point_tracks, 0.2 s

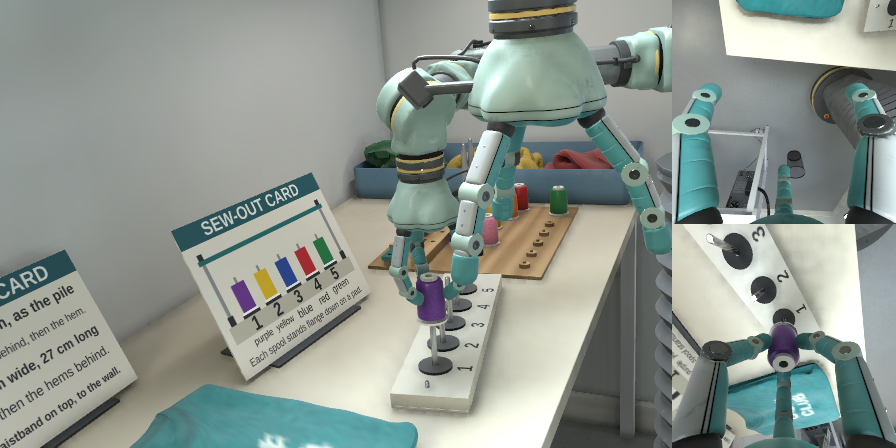R 123 84 941, 11 95 29, 17 27 -95, 32, tips 0 -24 146, 21 12 146, -21 12 146. L 155 8 550, 11 95 29, -12 -28 95, 142, tips 0 82 147, 71 -41 147, -71 -41 147. Camera 506, -11 -95 -29
0: (422.2, 198.9, 0.906)
1: (423.7, 280.4, 0.965)
2: (435.3, 294.5, 0.916)
3: (0.000, -0.024, 0.146)
4: (0.021, 0.012, 0.146)
5: (-0.021, 0.012, 0.146)
10: (533.3, 74.1, 0.514)
11: (501.9, 205.9, 0.627)
12: (587.3, 269.3, 0.472)
13: (0.000, 0.082, 0.147)
14: (0.071, -0.041, 0.147)
15: (-0.071, -0.041, 0.147)

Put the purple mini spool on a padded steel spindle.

0: (423.7, 219.6, 0.914)
1: (426.6, 301.2, 0.966)
2: (434.8, 312.0, 0.931)
3: (0.000, -0.016, 0.142)
4: (0.011, 0.006, 0.142)
5: (-0.011, 0.007, 0.142)
10: (532.8, 74.3, 0.515)
11: (501.5, 206.1, 0.627)
12: (587.0, 269.3, 0.473)
